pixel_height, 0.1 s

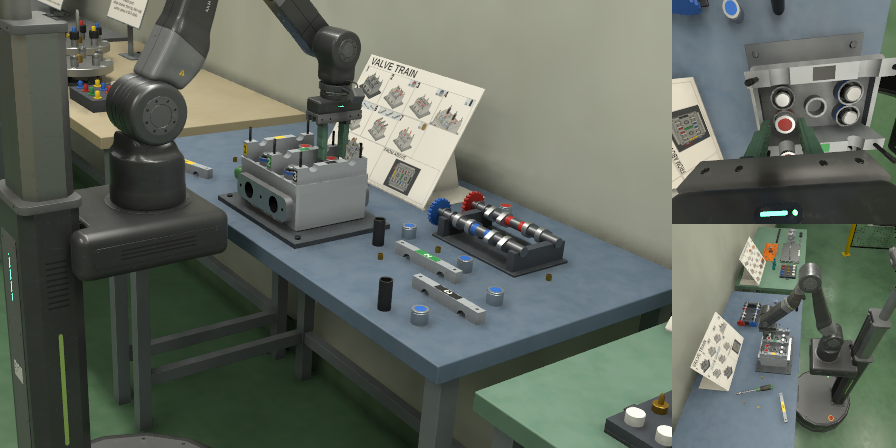R 22 553 1841, 0 100 0, -82 0 -57, 38. Base. Camera 695, 2 36 93, 100 -5 0

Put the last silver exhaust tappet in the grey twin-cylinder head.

R339144160501504501508 B500500500
